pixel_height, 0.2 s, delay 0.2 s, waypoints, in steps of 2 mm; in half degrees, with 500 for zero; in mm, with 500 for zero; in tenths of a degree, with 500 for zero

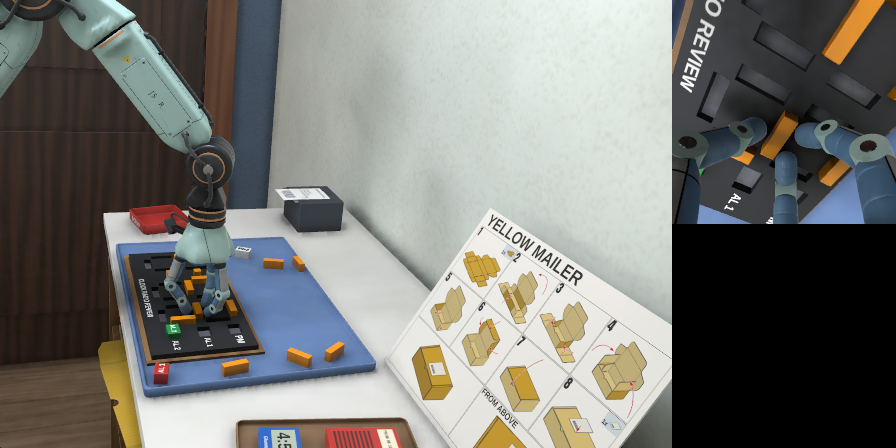R -170 573 1076, -2 100 -1, 94 2 35, 23, tips 0 -24 147, 14 10 146, -14 10 146. Base. Camera 1463, 4 35 94, 99 -10 0

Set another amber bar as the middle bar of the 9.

R200304446500500500507t500501500i505501501m495502500 B500500500
